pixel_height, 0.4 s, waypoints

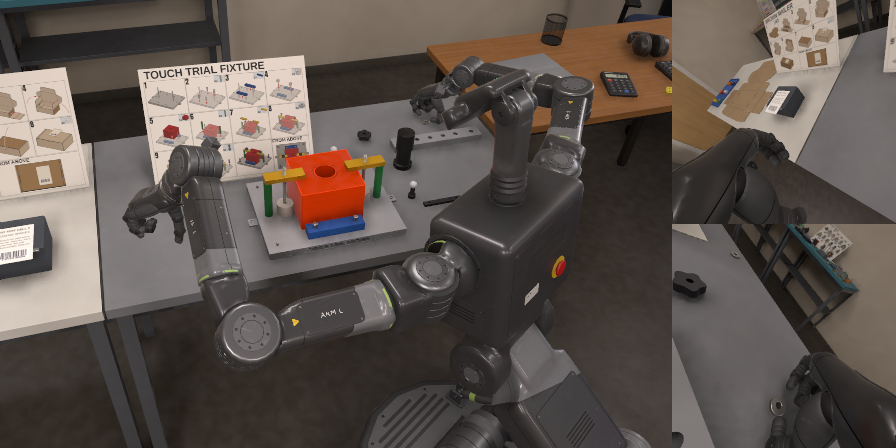R 309 1075 1679, 0 100 0, -73 0 68, 21, tips 17 21 106, 17 72 107, 6 44 74, -10 40 67, -22 39 60. L -308 871 933, 0 100 0, 96 0 -27, 61, tips 15 -9 125, 24 -85 125, 6 -84 126, -10 -41 66, -22 -40 59. Base. Camera 1084, 2 67 74, 100 -4 0

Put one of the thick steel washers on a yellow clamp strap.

R424122000500500500501t500500500i500500500m500500500l500500500 L159232213500500500499t500501500m500501500r500500500l500500500 B500500500
